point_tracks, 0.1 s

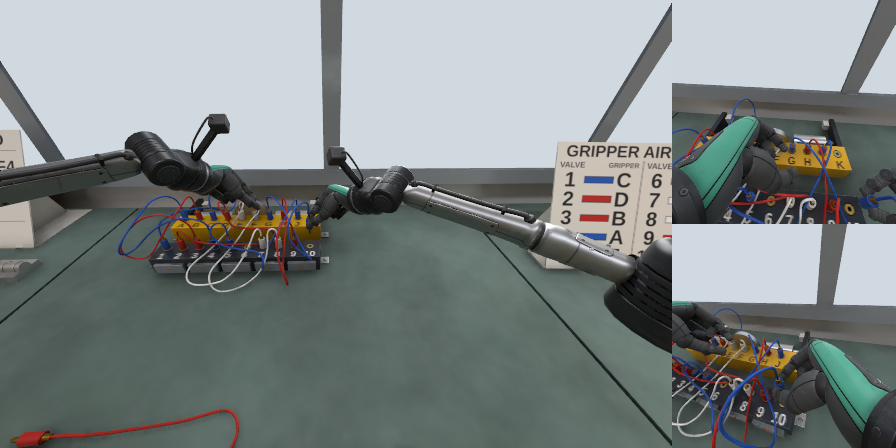R -56 -10 549, -69 60 41, -4 -59 80, 3, tips 16 32 124, 17 56 126, 7 45 63, -10 43 56, -22 42 51. L -191 -54 557, 53 54 65, 41 51 -75, 15, tips 15 -26 124, 15 -68 125, 6 -44 74, -10 -40 66, -22 -39 59. Base. Camera 430, 1 -82 -58
0: (347.4, 183.6, 0.500)
1: (310.1, 221.6, 0.540)
2: (310.5, 215.7, 0.559)
3: (0.016, 0.032, 0.124)
4: (0.017, 0.056, 0.126)
5: (0.007, 0.045, 0.063)
6: (-0.010, 0.043, 0.056)
7: (-0.022, 0.042, 0.051)
10: (206.7, 163.5, 0.478)
11: (253.5, 203.1, 0.544)
12: (251.3, 196.5, 0.570)
13: (0.015, -0.026, 0.124)
14: (0.015, -0.068, 0.125)
15: (0.006, -0.044, 0.074)
16: (-0.010, -0.040, 0.066)
17: (-0.022, -0.039, 0.059)
base: (0.000, 0.000, 0.000)

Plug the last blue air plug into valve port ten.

0: (346.6, 191.6, 0.508)
1: (310.0, 228.1, 0.549)
2: (310.3, 223.0, 0.565)
3: (0.017, 0.047, 0.119)
4: (0.019, 0.040, 0.119)
7: (-0.021, 0.042, 0.051)
10: (201.0, 166.2, 0.484)
11: (249.2, 206.2, 0.534)
12: (250.7, 198.9, 0.562)
15: (0.006, -0.044, 0.075)
16: (-0.010, -0.040, 0.065)
17: (-0.021, -0.040, 0.059)
base: (0.000, 0.000, 0.001)
